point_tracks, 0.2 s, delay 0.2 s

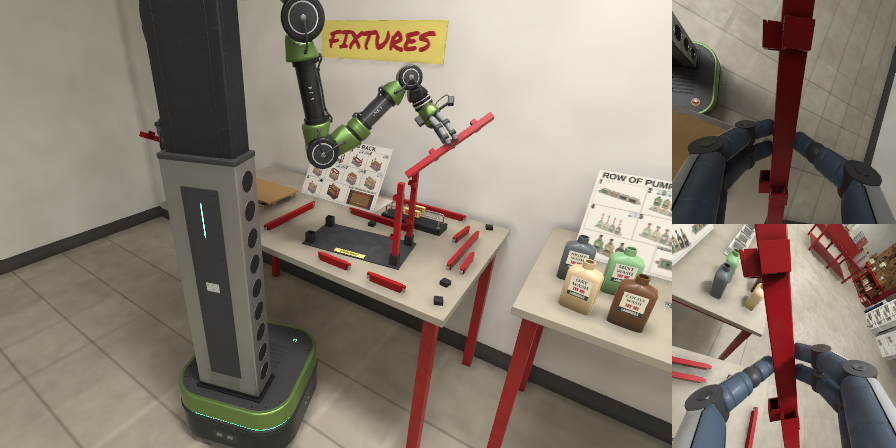R 341 -244 1171, 43 80 -41, -32 -29 -90, 14, tips 0 -16 144, 12 15 146, -12 15 146. L -690 -344 1587, -40 90 15, -90 -42 13, 14, tips 0 15 144, 12 -16 146, -12 -16 145. Base. Camera 1477, 1 -90 -44
0: (428.4, 112.9, 1.220)
1: (450.2, 143.3, 1.186)
2: (449.6, 137.8, 1.155)
3: (0.000, -0.016, 0.144)
4: (0.012, 0.015, 0.146)
5: (-0.012, 0.015, 0.146)
10: (173.3, 109.1, 1.569)
11: (159.8, 135.8, 1.589)
12: (166.9, 139.1, 1.585)
13: (0.000, 0.015, 0.144)
14: (0.012, -0.016, 0.146)
15: (-0.012, -0.016, 0.145)
base: (0.000, 0.000, 0.000)

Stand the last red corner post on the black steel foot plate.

0: (425.9, 111.2, 1.224)
1: (447.6, 140.1, 1.183)
2: (447.2, 136.8, 1.165)
3: (0.000, 0.008, 0.132)
4: (0.012, -0.006, 0.137)
5: (-0.012, -0.008, 0.136)
10: (172.4, 109.5, 1.575)
11: (160.6, 136.9, 1.595)
12: (164.8, 138.8, 1.592)
13: (0.000, -0.006, 0.134)
14: (0.012, 0.006, 0.135)
15: (-0.012, 0.007, 0.134)
base: (0.038, 0.080, 0.131)
